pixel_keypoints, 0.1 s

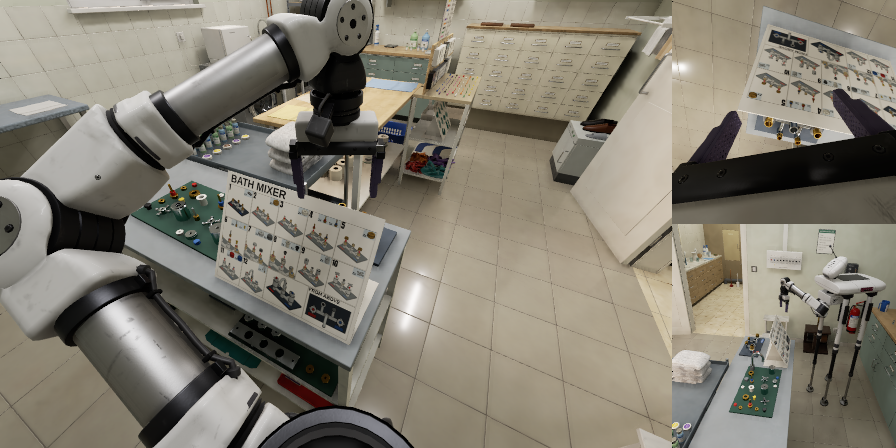R 2 -58 438, 1 75 66, -100 1 0, 110. Base. Camera 1462, 0 -75 -66

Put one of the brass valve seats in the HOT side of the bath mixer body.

R500338502 B514536482
